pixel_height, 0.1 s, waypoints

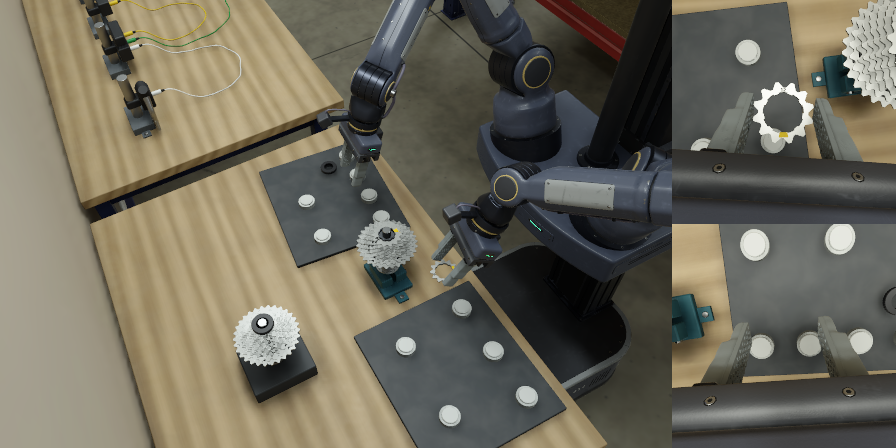R -46 964 904, -25 96 -11, -37 1 93, 55. L 125 944 627, -49 86 -12, -24 0 97, 49. Base. Camera 1123, -6 78 62, 100 8 0

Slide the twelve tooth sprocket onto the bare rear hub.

R343165132505489492500 L423246200501494499461 B500500500
